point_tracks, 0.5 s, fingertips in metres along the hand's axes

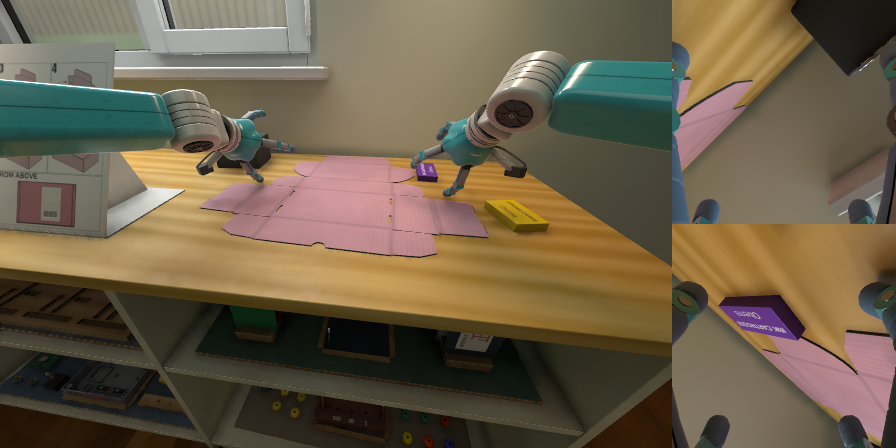R 226 -126 519, -5 17 99, -100 4 -5, 110, tips 0 -62 123, 61 0 124, 0 61 123, -61 0 123. L -173 -176 570, 18 -14 97, -98 -10 17, 126, tips 0 73 123, 72 0 123, 0 -72 123, -73 0 123. Base. Head 0 31. Camera 223, 0 -86 -52
0: (478.8, 132.6, 0.401)
1: (473.4, 161.9, 0.523)
2: (413.0, 163.4, 0.516)
3 thumb: (0.000, -0.062, 0.123)
4 index: (0.061, 0.000, 0.124)
5 middle: (0.000, 0.061, 0.123)
6 ring: (-0.061, 0.000, 0.123)
10: (228.1, 135.4, 0.453)
11: (230.6, 144.4, 0.582)
12: (289.8, 147.6, 0.557)
13 thumb: (0.000, 0.073, 0.123)
14 index: (0.072, 0.000, 0.123)
15 middle: (0.000, -0.072, 0.123)
16 ring: (-0.073, 0.000, 0.123)
base: (0.000, 0.000, 0.000)
head: (-0.002, 0.541)

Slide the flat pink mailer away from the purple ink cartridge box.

0: (477.3, 138.7, 0.405)
1: (472.3, 166.6, 0.526)
2: (412.4, 167.9, 0.520)
4 index: (0.063, 0.000, 0.123)
5 middle: (0.000, 0.062, 0.123)
6 ring: (-0.062, 0.000, 0.123)
10: (229.1, 140.2, 0.457)
11: (231.3, 148.0, 0.586)
12: (290.2, 151.4, 0.561)
14 index: (0.074, 0.000, 0.123)
15 middle: (0.000, -0.073, 0.123)
head: (0.000, 0.540)
